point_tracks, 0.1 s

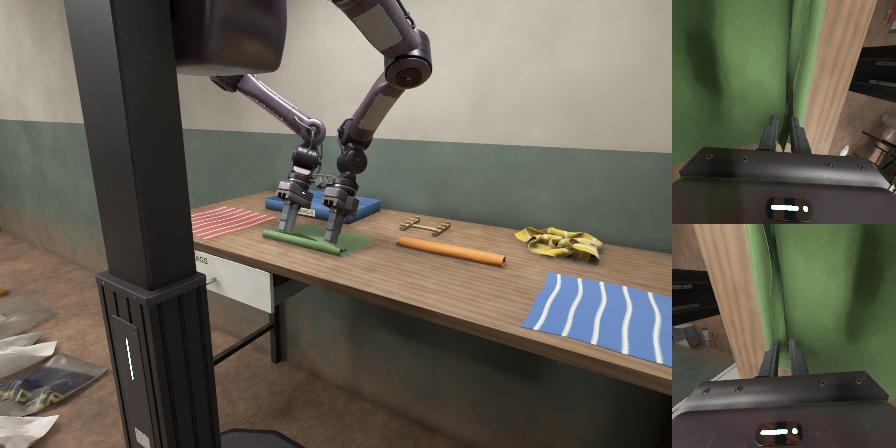R -12 36 1020, -26 96 -12, 49 24 84, 14. L -141 11 1105, -27 96 -12, -49 -24 -84, 16. Base. Camera 1202, 0 -96 -28
0: (342.3, 193.0, 1.035)
1: (326.9, 235.5, 1.006)
2: (333.5, 238.3, 1.034)
10: (296.6, 186.4, 1.119)
11: (280.8, 225.3, 1.090)
12: (288.5, 228.3, 1.120)
base: (0.000, 0.000, 0.000)

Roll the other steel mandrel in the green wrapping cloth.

0: (343.3, 192.3, 1.037)
1: (327.9, 234.7, 1.008)
2: (334.5, 237.5, 1.037)
10: (297.3, 185.7, 1.121)
11: (281.7, 224.6, 1.092)
12: (289.4, 227.6, 1.122)
